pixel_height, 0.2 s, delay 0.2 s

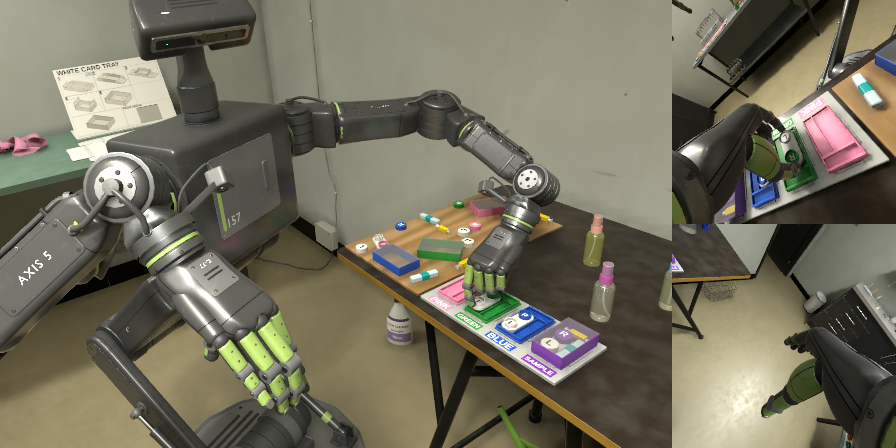R -119 371 428, 0 100 0, 85 0 -53, 96, tips 15 -12 123, 21 106 124, 4 106 125, -13 107 122, -28 104 102. L 236 581 835, 1 100 0, 83 0 55, 36, tips 15 -12 125, 15 -82 125, 6 -44 67, -10 -42 59, -21 -41 53. Base. Camera 620, -4 44 90, 100 8 0

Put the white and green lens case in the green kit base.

R252368248500500500500 L486295035516501519485t500494500i500505500m500500500r500500500l500500500 B500500500
